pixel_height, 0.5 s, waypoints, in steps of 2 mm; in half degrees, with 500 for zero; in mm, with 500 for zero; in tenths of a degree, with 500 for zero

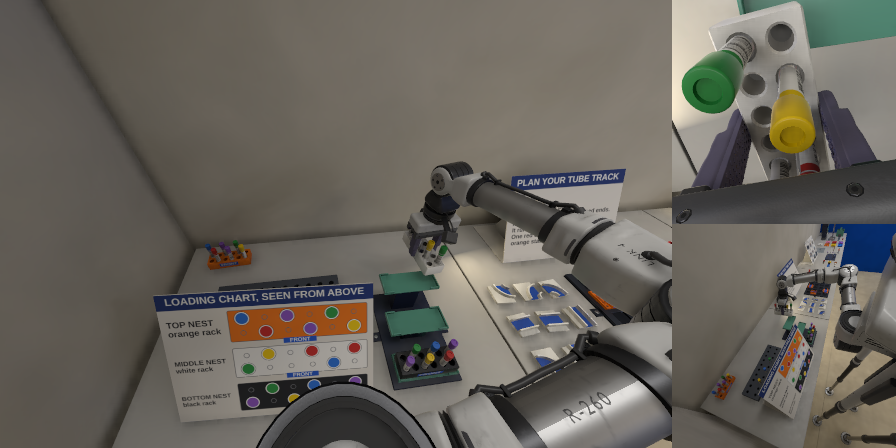R 238 486 430, -2 100 1, -98 -2 -21, 49. Base. Camera 1464, 0 67 74, 100 0 0

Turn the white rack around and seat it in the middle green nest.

R433268491499581500491 B500500500
